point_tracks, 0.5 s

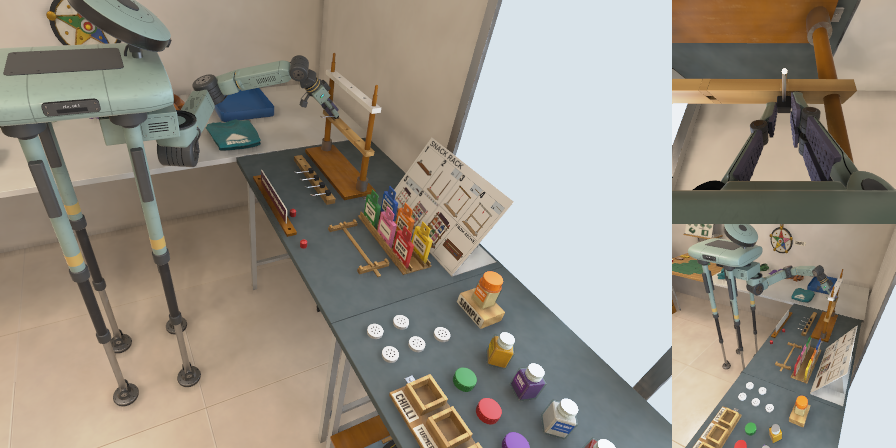R -9 -456 1767, 51 46 73, -43 -59 68, 17. Base. Camera 1772, 9 -78 -62
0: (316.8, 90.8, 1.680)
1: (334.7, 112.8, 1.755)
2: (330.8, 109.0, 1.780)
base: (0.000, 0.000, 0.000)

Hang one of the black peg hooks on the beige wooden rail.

0: (316.8, 91.3, 1.682)
1: (333.8, 112.4, 1.762)
2: (331.7, 110.3, 1.776)
